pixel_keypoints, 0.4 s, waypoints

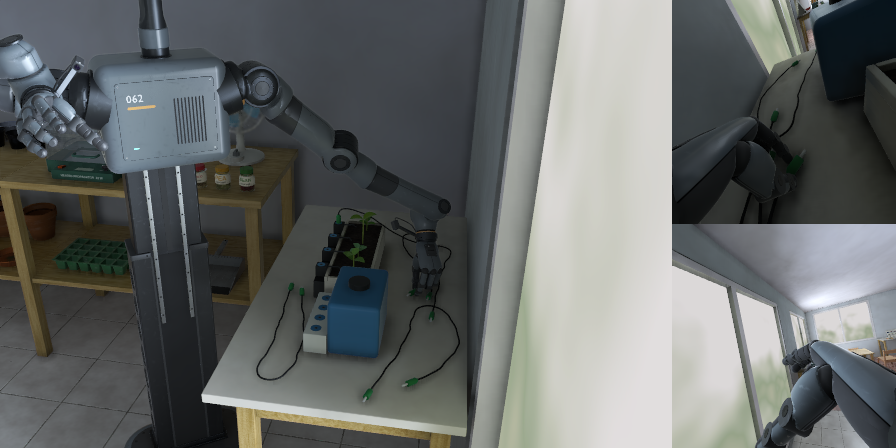R -407 -134 1035, 75 63 -20, -24 -2 -97, 96, tips 17 -13 122, 29 106 123, 6 107 125, -18 107 121. L 237 186 1896, -20 89 40, -30 -45 84, 5, tips 17 -31 124, 25 -62 125, 6 -44 73, -13 -41 65. Base. Camera 997, 1 -90 -43

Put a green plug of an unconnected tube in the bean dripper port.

R192306500 L590540501579592498581597502t500499500i500502500m500500499r500500500 B500500500
